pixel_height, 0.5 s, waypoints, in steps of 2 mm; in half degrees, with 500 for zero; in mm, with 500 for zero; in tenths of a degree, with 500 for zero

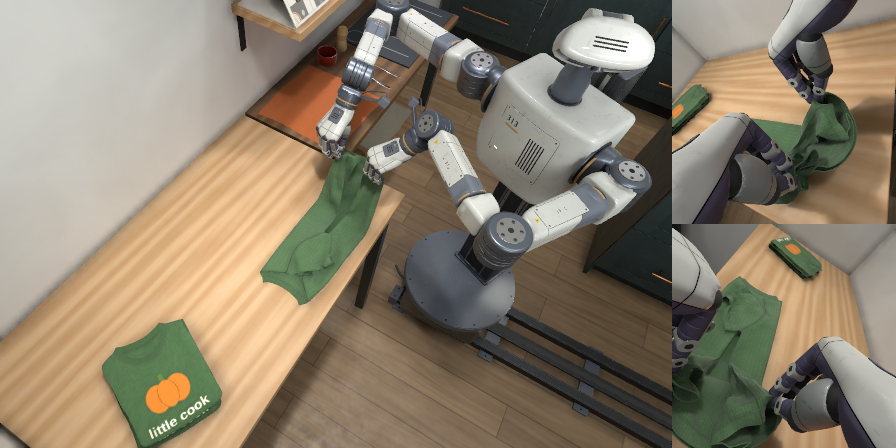R 68 962 885, 9 99 -7, -66 1 -75, 0, tips 14 41 124, 22 49 125, 4 50 125, -12 47 122, -28 49 110. L 174 957 826, -4 99 14, 98 1 20, 0, tips 14 -37 126, 20 -51 126, 3 -52 125, -13 -47 122, -28 -49 109. Base. Camera 1917, 6 83 56, 100 -7 0

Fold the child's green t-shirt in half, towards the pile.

R320165493504500498500t505528486i496482492m500493496r500500500l500500500 L360184497504500497500t505465484i500519492m502509496r500500500l500500500 B500500500
